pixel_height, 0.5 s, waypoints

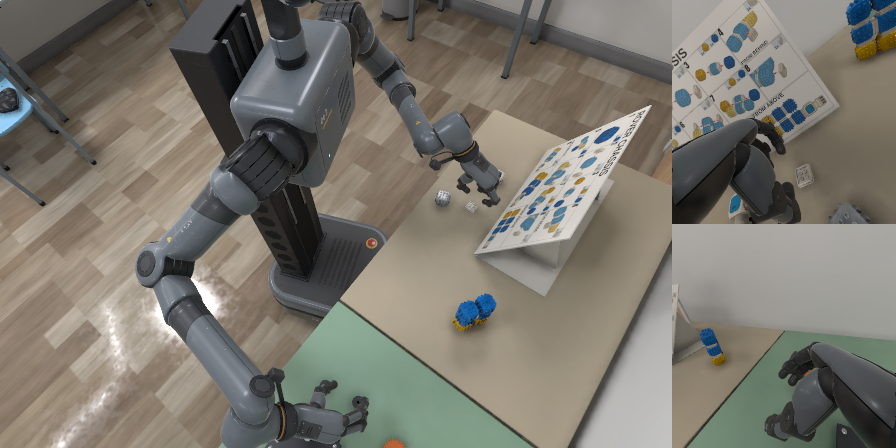R -74 892 107, 37 75 55, 83 0 -56, 53, tips 17 12 124, 27 82 125, 6 82 125, -13 40 66. L 281 959 613, 2 100 -2, -82 3 58, 23, tips 17 -19 108, 26 -74 109, 6 -44 75, -13 -40 66. Base. Camera 1003, -9 86 50, 99 11 0

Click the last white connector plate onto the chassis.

R346395111500500500501t500500500i500501500m500501500r500500500 L471204009500500500499t500500500i500500500m500500500r500500500 B500500500
